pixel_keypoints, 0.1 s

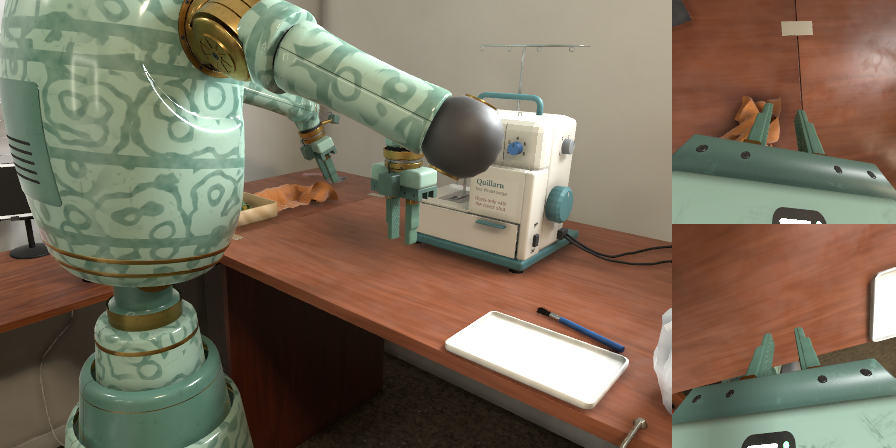R 115 18 961, 2 95 30, 65 22 -73, 30. L -15 -132 1520, 35 81 47, 48 27 -83, 32. Base. Camera 416, 0 -95 -31

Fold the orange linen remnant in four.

R566413500 L486372510501434509491429507
